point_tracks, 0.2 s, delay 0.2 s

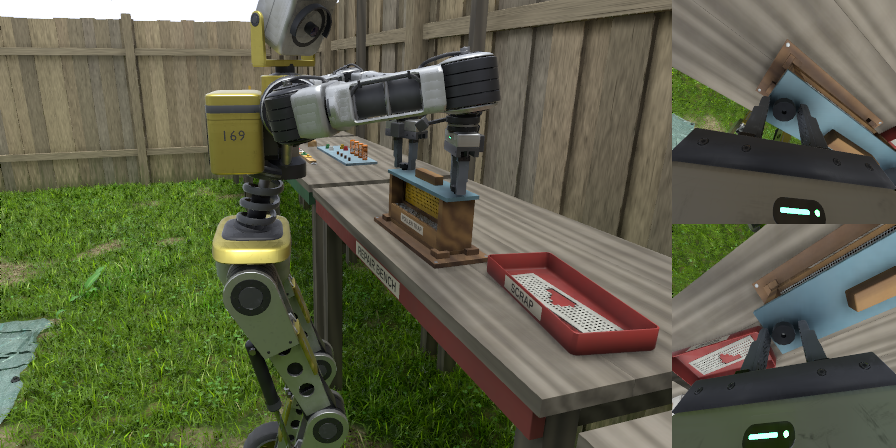R 267 -82 1081, 0 95 30, -2 -30 95, 40. L 187 -162 1339, 0 95 31, 63 24 -74, 40. Base. Camera 404, 0 -95 -30
0: (461.1, 130.0, 1.045)
1: (460.6, 188.7, 1.052)
2: (453.6, 182.4, 1.109)
10: (405.7, 118.0, 1.302)
11: (412.1, 164.7, 1.317)
12: (395.9, 161.5, 1.361)
base: (0.000, 0.000, 0.000)

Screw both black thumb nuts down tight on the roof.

0: (461.0, 130.0, 1.044)
1: (470.5, 187.1, 1.065)
2: (443.9, 183.8, 1.096)
10: (405.6, 117.9, 1.302)
11: (414.7, 162.8, 1.341)
12: (393.1, 163.3, 1.336)
